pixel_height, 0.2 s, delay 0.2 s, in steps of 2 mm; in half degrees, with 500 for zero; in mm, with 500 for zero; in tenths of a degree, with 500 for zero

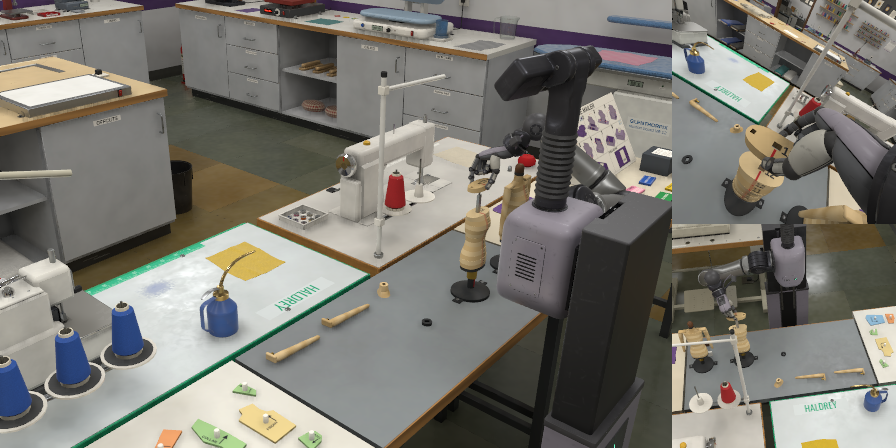R 377 703 1719, -29 91 -30, -73 0 69, 22, tips 13 15 104, 13 61 105, 5 38 53, -9 36 47. Base. Camera 1795, 0 43 90, 100 0 0

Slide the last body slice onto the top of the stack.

R480184543499497501485t502522494i503478494m500500500r500500500 B500500500
